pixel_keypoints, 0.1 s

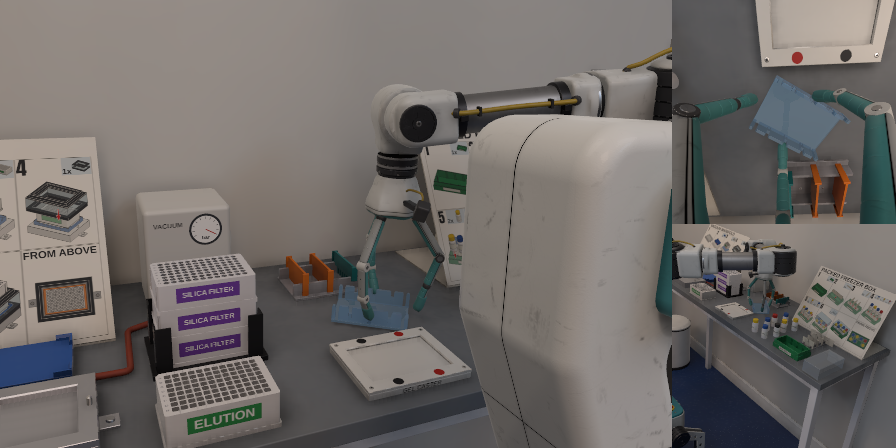R 80 120 889, -4 95 31, -99 -8 14, 85, tips 0 -46 200, 45 23 200, -45 23 200. Camera 413, 4 -95 -30

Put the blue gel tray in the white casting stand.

R557490485583604489523597483t500499500i495504500m505503500
